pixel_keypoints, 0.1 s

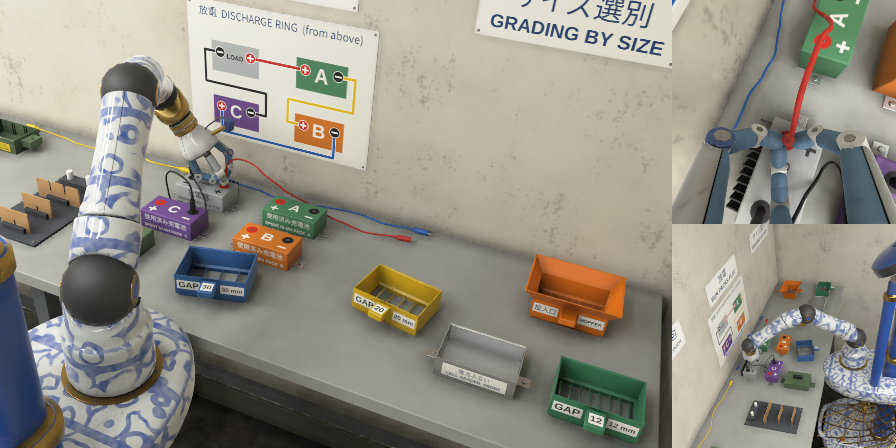R -256 -101 1576, 49 73 48, -48 68 -56, 6, tips 0 -9 131, 9 12 134, -8 -2 131. Base. Camera 1690, 6 -84 -54

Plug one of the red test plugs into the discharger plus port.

R361373501392433500387439503t500512492i482484483m517498488 B500500500
